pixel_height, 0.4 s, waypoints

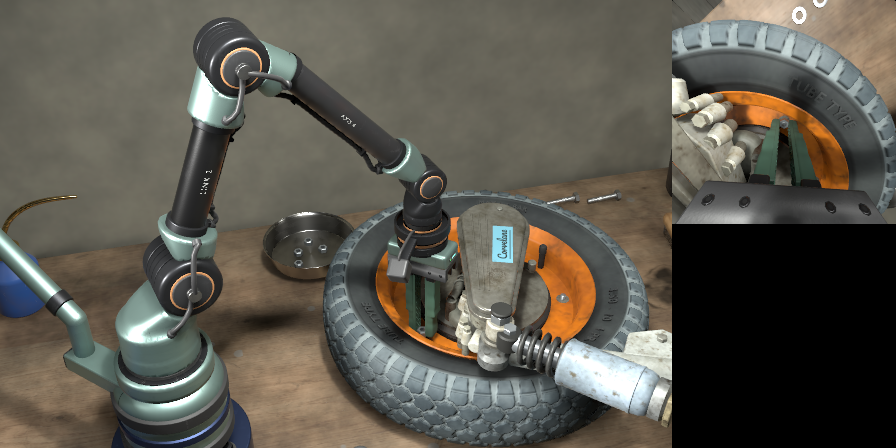R 68 879 983, 0 100 0, -87 0 49, 12. Camera 971, -3 58 81, 100 6 0

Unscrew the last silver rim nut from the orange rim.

R422323093500534500511
